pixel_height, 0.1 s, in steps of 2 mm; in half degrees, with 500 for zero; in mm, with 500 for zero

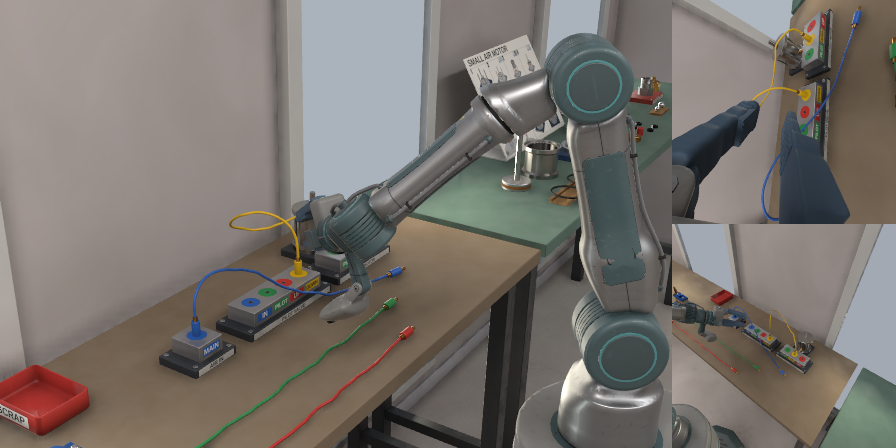R -40 633 1434, -32 45 83, 28 89 -37, 32. Camera 1664, 0 39 92, 100 0 0

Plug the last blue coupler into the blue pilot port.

R324233515480524522500
